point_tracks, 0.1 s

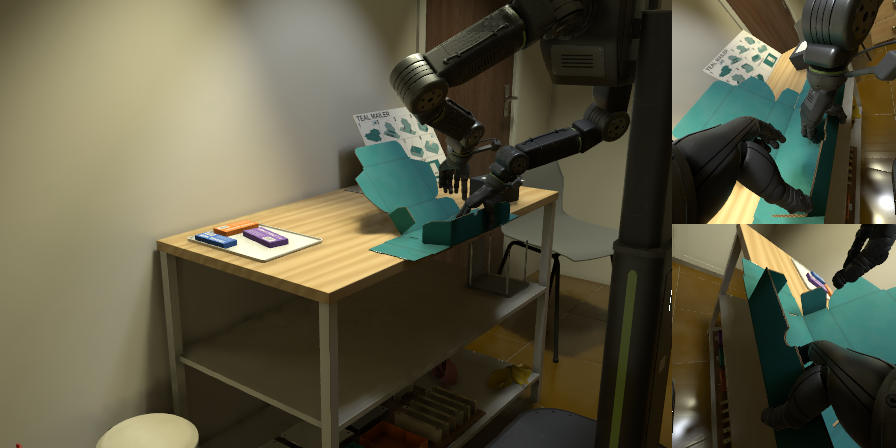R 389 10 1864, 8 96 28, -100 8 0, 59, tips 13 8 104, 17 82 104, 3 78 104, -10 71 102, -23 72 92. L 316 -80 1752, 6 97 25, 13 24 -96, 72, tips 13 3 105, 18 -81 105, 3 -81 105, -10 -83 102, -24 -83 89. Base. Camera 1339, -1 -96 -27
0: (476.5, 183.8, 1.831)
1: (491.8, 225.4, 1.864)
2: (462.9, 227.7, 1.864)
3: (0.013, 0.008, 0.104)
4: (0.017, 0.082, 0.104)
5: (0.003, 0.078, 0.104)
6: (-0.010, 0.071, 0.102)
7: (-0.023, 0.072, 0.092)
10: (457.6, 145.4, 1.721)
11: (463.6, 195.5, 1.708)
12: (452.8, 188.4, 1.796)
13: (0.013, 0.003, 0.105)
14: (0.018, -0.081, 0.105)
15: (0.003, -0.081, 0.105)
16: (-0.010, -0.083, 0.102)
17: (-0.024, -0.083, 0.089)
base: (0.000, 0.000, 0.000)

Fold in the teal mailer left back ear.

0: (476.5, 187.0, 1.833)
1: (490.6, 228.1, 1.866)
2: (467.2, 230.9, 1.866)
3: (0.013, 0.009, 0.104)
4: (0.018, 0.075, 0.106)
5: (0.004, 0.076, 0.105)
6: (-0.011, 0.071, 0.102)
7: (-0.023, 0.073, 0.092)
10: (467.5, 145.1, 1.726)
11: (470.0, 195.4, 1.714)
12: (461.9, 187.4, 1.803)
16: (-0.010, -0.082, 0.102)
17: (-0.023, -0.083, 0.088)
